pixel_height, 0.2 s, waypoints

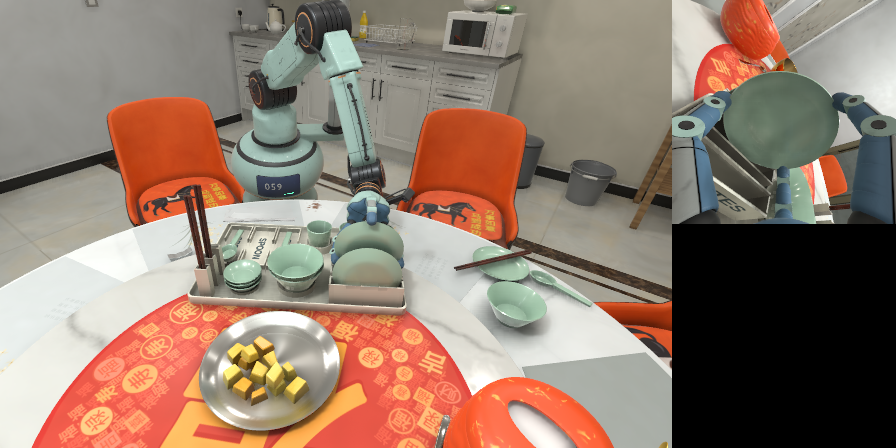R 69 412 571, -6 11 -99, -86 -50 0, 121, tips 0 -71 147, 57 32 147, -59 33 147. Base. Camera 569, 1 54 84, 100 -2 0

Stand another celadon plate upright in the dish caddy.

R367248151500500500485t500515502i483489501m517488502 B500500500
